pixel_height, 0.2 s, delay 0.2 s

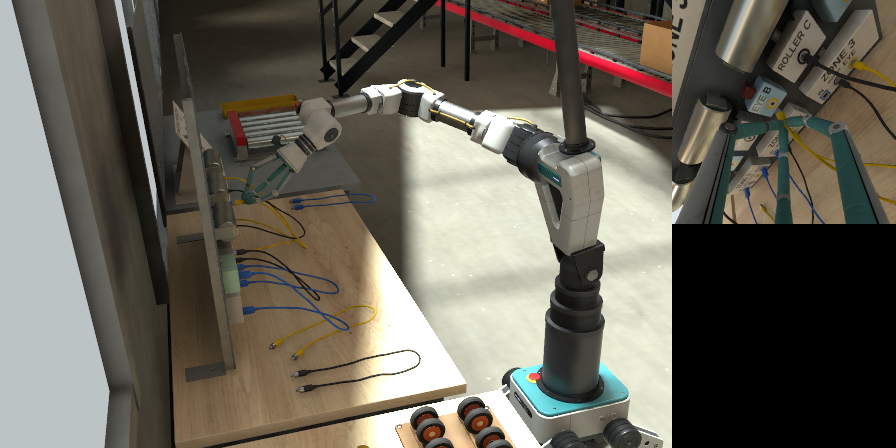R -298 773 1824, -78 56 -29, 53 83 19, 3, tips 0 -7 199, 10 4 199, -6 2 200. Base. Camera 986, -3 43 90, 100 7 0

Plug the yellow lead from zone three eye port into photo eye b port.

R245198213500500501497t500502499i494498498m505498498 B500500500
